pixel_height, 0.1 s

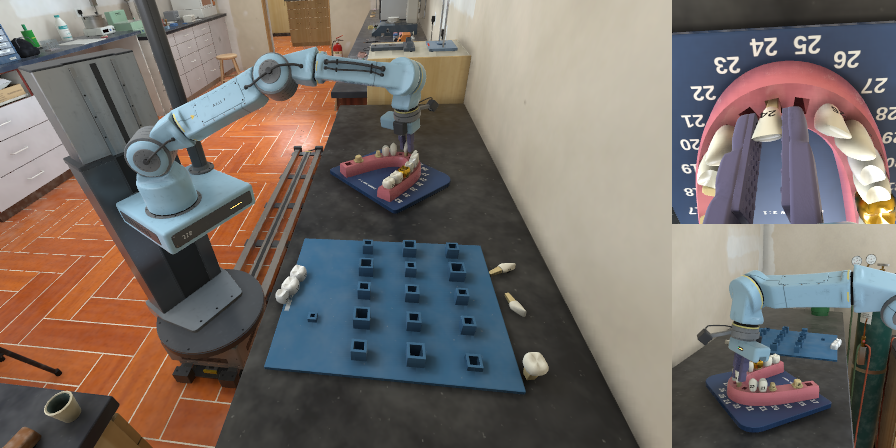R 182 415 888, 14 98 10, 71 -3 -70, 14. Camera 491, -4 61 79, 100 6 0

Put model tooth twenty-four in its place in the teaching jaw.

R408148067500500500486
